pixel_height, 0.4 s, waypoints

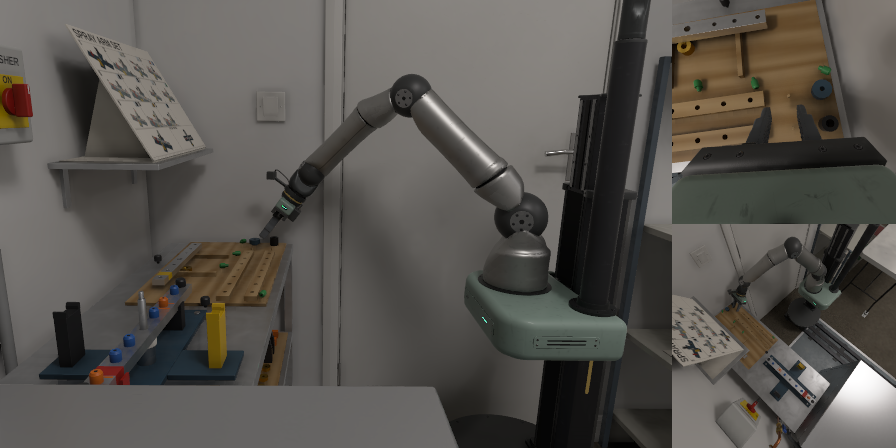R -200 338 1343, -60 80 2, 4 1 100, 35. Base. Camera 403, 0 23 97, 100 -1 0

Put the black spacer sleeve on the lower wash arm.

R273229057502524506500 B500500500
